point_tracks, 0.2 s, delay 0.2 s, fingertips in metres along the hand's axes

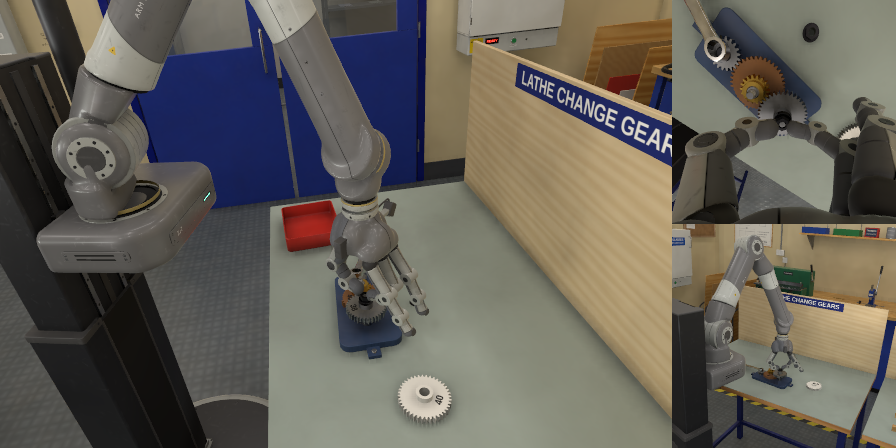R 55 130 822, 9 86 51, 77 26 -58, 9, tips 0 -19 158, 30 98 175, 0 14 160, -30 107 171. Base. Camera 619, -9 -86 -51
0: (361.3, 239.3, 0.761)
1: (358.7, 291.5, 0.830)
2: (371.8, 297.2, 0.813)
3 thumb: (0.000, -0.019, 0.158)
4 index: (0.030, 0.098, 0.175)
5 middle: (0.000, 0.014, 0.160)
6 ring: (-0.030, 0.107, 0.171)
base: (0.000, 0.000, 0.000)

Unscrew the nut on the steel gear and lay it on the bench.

0: (362.1, 238.8, 0.764)
1: (360.8, 295.0, 0.823)
2: (371.1, 292.5, 0.826)
3 thumb: (0.000, -0.014, 0.155)
4 index: (0.030, 0.096, 0.176)
5 middle: (0.000, 0.005, 0.156)
6 ring: (-0.030, 0.108, 0.170)
